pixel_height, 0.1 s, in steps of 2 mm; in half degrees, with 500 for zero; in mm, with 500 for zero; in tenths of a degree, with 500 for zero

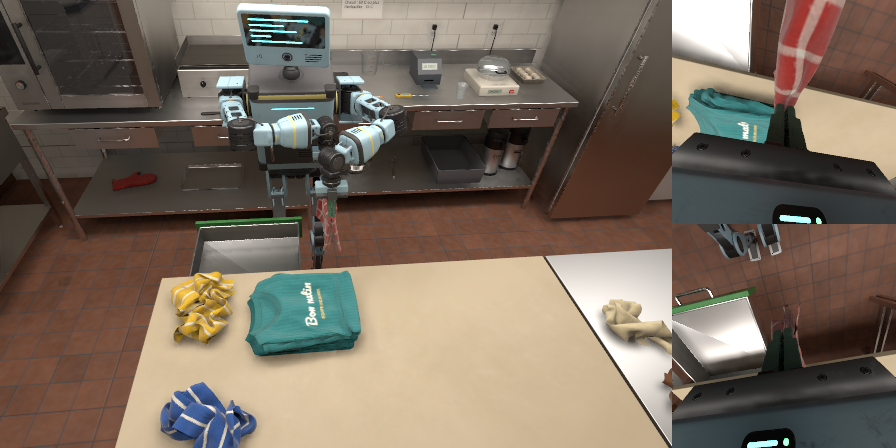R -12 956 1372, 1 100 0, 99 -1 12, 3. L 10 953 1127, 2 99 -14, 99 0 10, 3. Base. Camera 2004, 2 67 75, 100 -3 0

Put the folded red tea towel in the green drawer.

R325173524500500500501 L330212525500500500497 B500500500
